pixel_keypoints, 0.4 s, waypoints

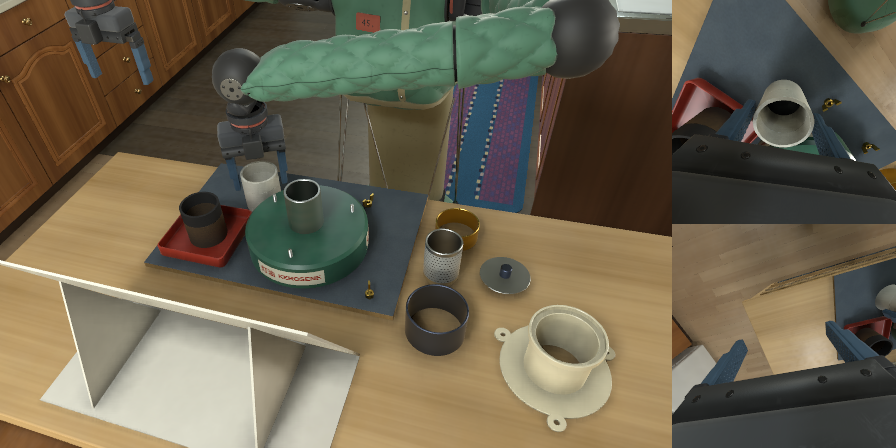R -411 -287 987, 6 73 68, 94 19 -29, 110. L -142 -84 975, 6 73 68, 98 -16 9, 77. Camera 663, -6 -73 -68

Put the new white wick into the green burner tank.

R262180500258269500313280500 L413350500447426499400437500
